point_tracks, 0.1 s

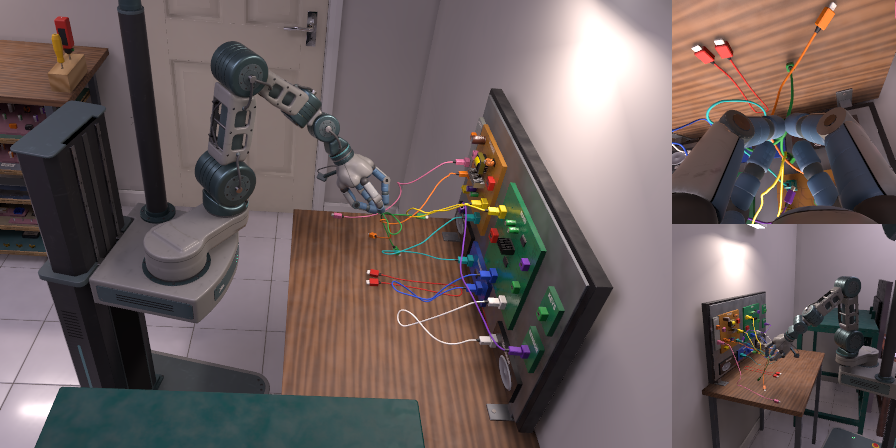R 108 -50 1517, 53 74 41, 78 -62 9, 17, tips 0 -11 158, 14 0 159, 0 26 158, -25 0 157. Base. Camera 1068, 9 -78 -62
0: (351.9, 169.7, 1.468)
1: (369.8, 208.6, 1.515)
2: (380.6, 200.1, 1.519)
3: (0.000, -0.011, 0.158)
4: (0.014, 0.000, 0.159)
5: (0.000, 0.026, 0.158)
6: (-0.025, 0.000, 0.157)
base: (0.000, 0.000, 0.000)

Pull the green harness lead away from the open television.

0: (348.4, 167.8, 1.467)
1: (362.8, 207.6, 1.519)
2: (373.3, 199.9, 1.526)
3: (0.000, -0.009, 0.158)
4: (0.007, 0.000, 0.156)
5: (0.000, 0.026, 0.157)
6: (-0.026, 0.000, 0.157)
